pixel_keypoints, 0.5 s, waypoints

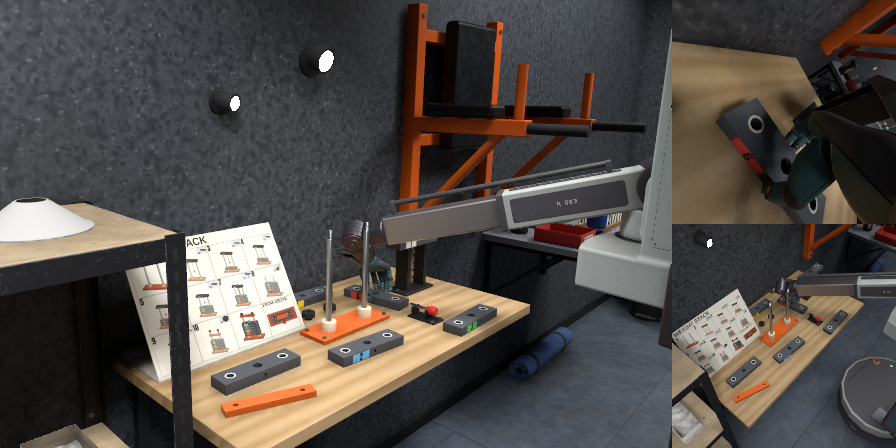R 118 216 1691, 14 99 8, 46 -13 88, 49, tips 17 13 123, 20 78 123, 4 74 123, -13 73 119, -28 71 108. Base. Camera 586, 2 -98 -21

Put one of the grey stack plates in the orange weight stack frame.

R532519493534581497541575489t501535489i500479497m501487496r501496499l500500500 B500499500
